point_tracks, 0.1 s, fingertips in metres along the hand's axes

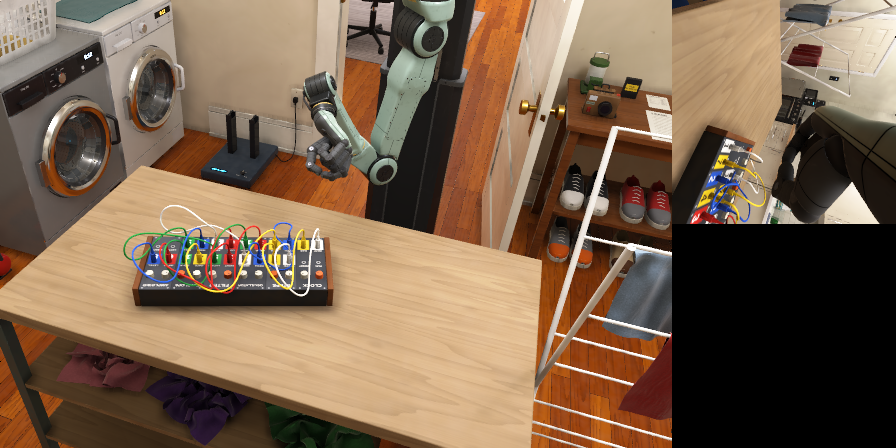R -45 -114 1460, -49 82 -30, 85 36 -39, 0, tips 23 48 124, 25 66 125, 8 52 79, -13 49 71. Base. Camera 993, 6 -79 -60
0: (340.4, 138.1, 1.496)
1: (313.3, 175.0, 1.464)
2: (320.1, 177.7, 1.456)
3 thumb: (0.023, 0.048, 0.124)
4 index: (0.025, 0.066, 0.125)
5 middle: (0.008, 0.052, 0.079)
6 ring: (-0.013, 0.049, 0.071)
base: (0.000, 0.000, 0.000)

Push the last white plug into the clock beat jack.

done
